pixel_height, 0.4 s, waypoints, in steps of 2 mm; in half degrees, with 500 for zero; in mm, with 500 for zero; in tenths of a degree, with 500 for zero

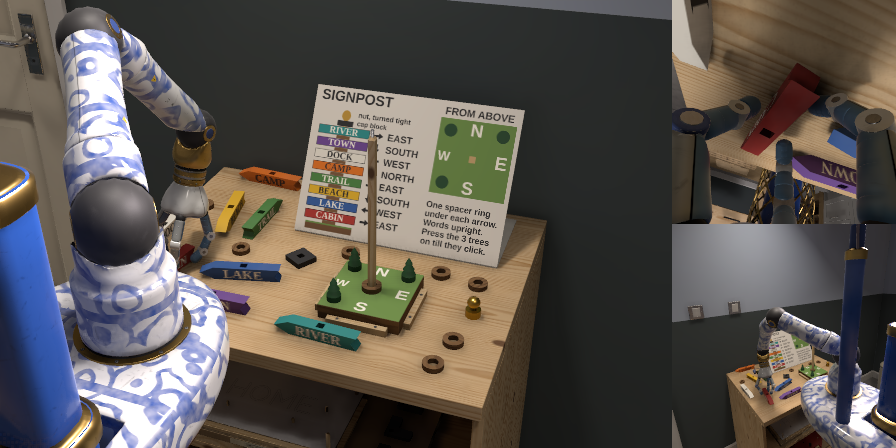R -318 879 1378, -20 95 -22, 85 5 -53, 49, tips 0 -32 146, 29 17 146, -28 17 146. Base. Camera 1666, -1 51 86, 100 2 0

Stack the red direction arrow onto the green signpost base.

R178258390500500500472t500508500i484490500m511493500 B500500500
